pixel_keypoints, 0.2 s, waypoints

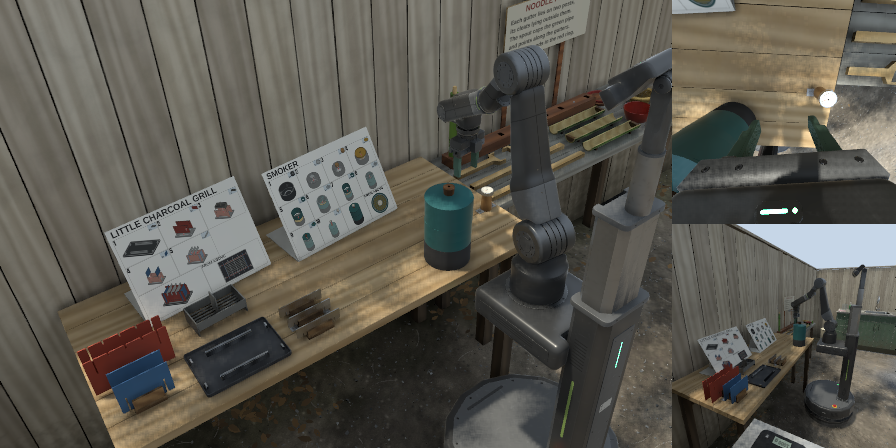R 408 -176 2054, 7 80 60, 76 -43 49, 68. Base. Camera 1331, -8 -80 -60

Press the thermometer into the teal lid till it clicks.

R637373521626431521644414520 B500500500
